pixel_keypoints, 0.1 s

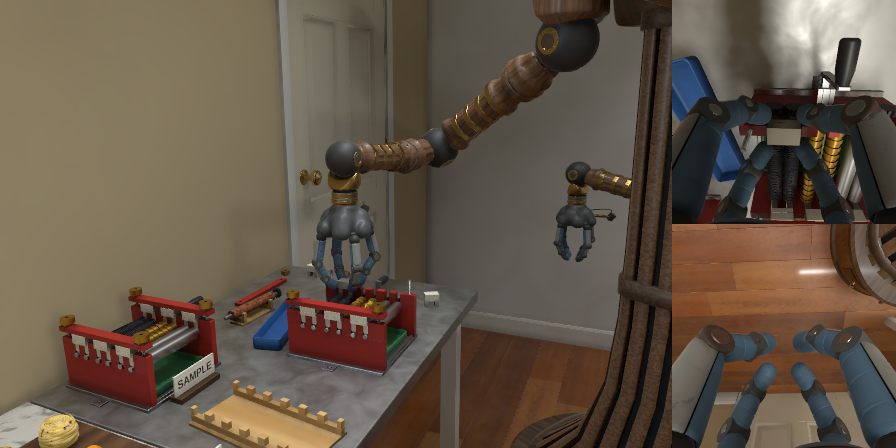R 820 106 1959, 4 97 24, -96 10 -25, 31, tips 0 -25 178, 26 0 179, 0 26 178, -26 0 179. L 25 130 1315, 3 97 22, 95 -10 31, 45, tips 0 33 179, 32 1 179, 0 -32 179, -33 0 179. Base. Camera 1309, -3 -97 -23

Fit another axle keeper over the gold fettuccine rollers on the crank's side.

R737494500t500500500i500500500m500500500r500500500 L508507500523579501495584499t500501500i501500500m500499500r500500499 B500500500
